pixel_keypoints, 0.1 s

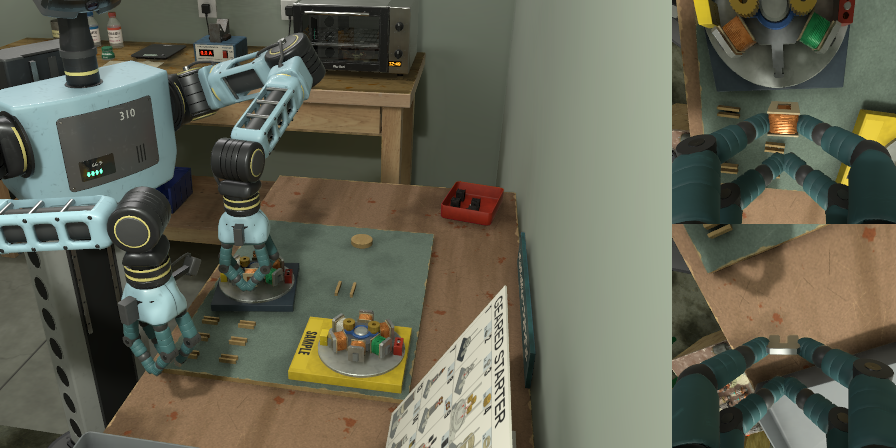R -245 190 965, 1 89 46, 86 22 -46, 18, tips 19 -17 130, 19 17 130, -19 5 130, -19 -4 131. L -152 95 1187, 2 89 46, 100 2 -7, 16, tips 18 16 129, 19 -17 131, -19 -4 130, -19 5 130. Base. Camera 733, -1 -89 -46

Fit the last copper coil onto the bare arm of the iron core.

R315593500321695496333703503t499530484i499457466m500462465r500540462 L410510522420598523409598521t500472483i500544468m500538465r500462466 B500500500
